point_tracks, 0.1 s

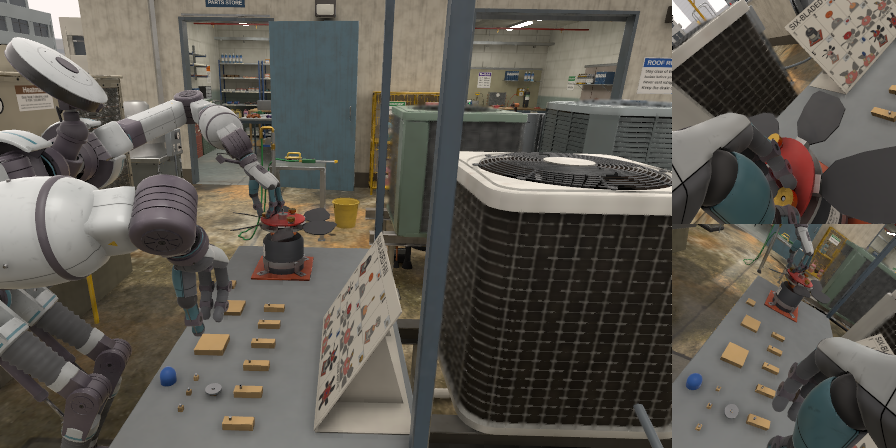R -228 163 753, -2 95 31, 20 -30 93, 28, tips 21 34 153, 34 82 155, 9 82 154. L -243 -43 1482, -2 94 33, -93 -14 34, 16, tips 22 -40 153, 34 -77 154, 9 -77 154. Base. Camera 637, 2 -95 -31
0: (198.6, 252.3, 0.716)
1: (197.3, 323.3, 0.731)
2: (210.5, 309.6, 0.775)
3: (0.021, 0.034, 0.153)
4: (0.034, 0.082, 0.155)
5: (0.009, 0.082, 0.154)
10: (263.1, 176.3, 1.442)
11: (259.7, 209.8, 1.488)
12: (268.9, 211.2, 1.476)
13: (0.022, -0.040, 0.153)
14: (0.034, -0.077, 0.154)
15: (0.009, -0.077, 0.154)
base: (0.000, 0.000, 0.000)

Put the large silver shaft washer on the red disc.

0: (198.5, 252.6, 0.716)
1: (197.2, 323.6, 0.731)
2: (210.4, 309.9, 0.775)
4: (0.035, 0.081, 0.154)
10: (263.4, 176.0, 1.444)
11: (262.4, 209.8, 1.488)
12: (266.7, 211.0, 1.475)
13: (0.022, -0.050, 0.150)
14: (0.033, -0.071, 0.152)
15: (0.009, -0.074, 0.153)
